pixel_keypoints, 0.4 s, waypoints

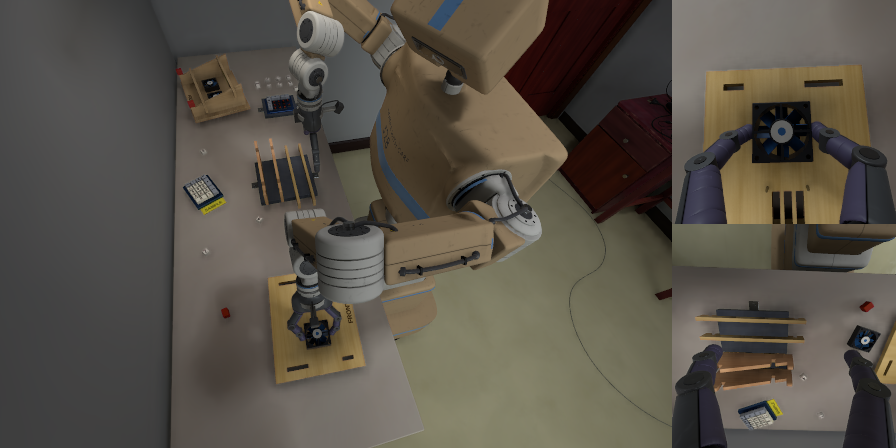R -70 -214 867, -4 52 85, 24 83 -50, 126, tips 0 -74 146, 0 74 147. L -48 268 751, 5 85 52, -98 14 -13, 56, tips 0 34 146, 0 -38 147. Base. Camera 841, 4 -52 -85

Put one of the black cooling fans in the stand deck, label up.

R473334500i500500500 L474610501466666502490659499t500493499i500509499 B500500500
